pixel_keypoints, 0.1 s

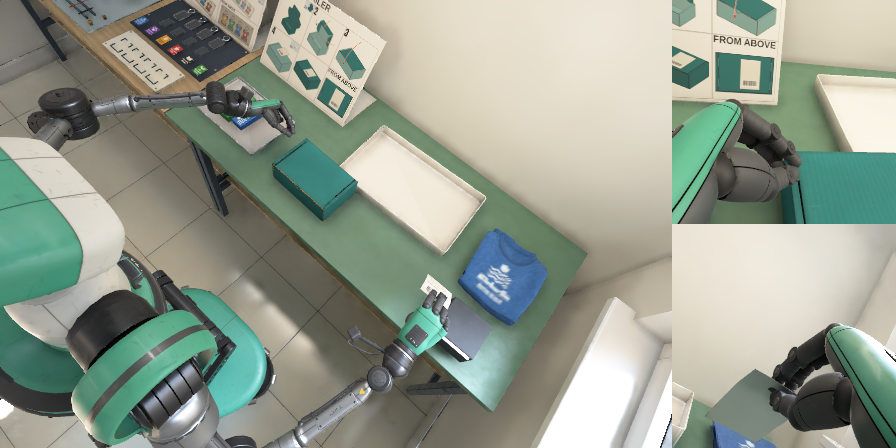R 227 172 831, 53 -37 76, 41 -67 -62, 0, tips 15 43 123, 23 54 125, 6 54 125, -10 42 56, -22 42 51. L -140 -271 1054, 53 67 52, -52 74 -42, 0, tips 16 -44 124, 24 -54 125, 6 -51 126, -10 -41 61, -22 -40 55. Base. Camera 974, 11 -43 -89

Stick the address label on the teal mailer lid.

R562628518580589516585582516t500511496i499493497m500495498r500500500l500500499 L426310500449366498455358502t500496499i500502499m501502499r500500501l500500500 B500500500
